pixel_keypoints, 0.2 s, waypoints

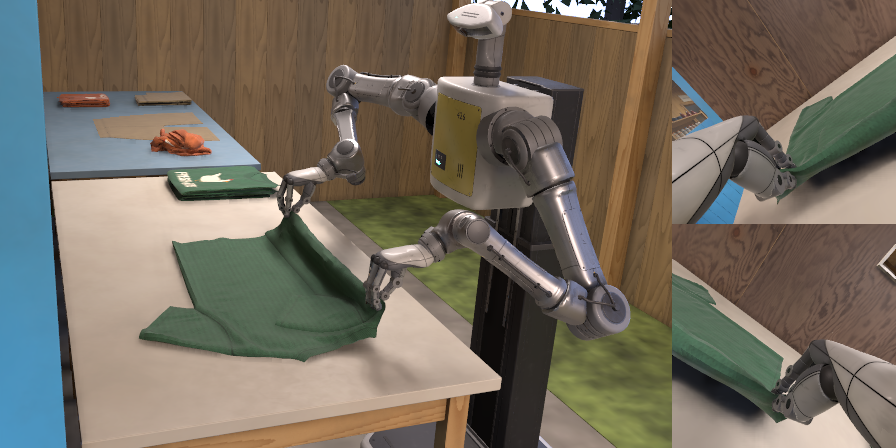R -133 -33 2155, -40 90 17, -85 -29 -44, 0, tips 17 40 135, 25 52 135, 3 51 134, -11 50 131. L 78 157 1617, -40 90 18, 85 29 44, 0, tips 17 -39 135, 25 -54 136, 4 -52 135, -11 -51 131. Base. Camera 749, 5 -95 -32

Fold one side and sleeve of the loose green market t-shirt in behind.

R477433509461491508455488507t505539479i493478489m503491495r500502501 L572547513548624510541620510t506459479i493523488m502511493r500500500 B500500500
